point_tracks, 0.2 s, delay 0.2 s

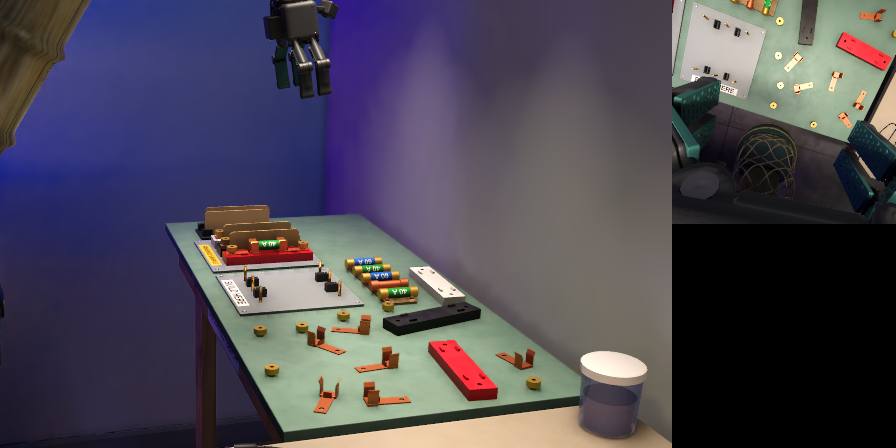R -54 -221 1560, 11 94 31, 35 26 -90, 112. Base. Camera 621, 3 -97 -26
0: (293.6, 17.6, 1.522)
1: (290.5, 85.4, 1.619)
2: (316.1, 95.6, 1.501)
base: (0.000, 0.000, 0.000)

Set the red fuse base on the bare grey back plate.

0: (299.8, 25.9, 1.416)
1: (298.0, 99.2, 1.511)
2: (308.2, 111.0, 1.385)
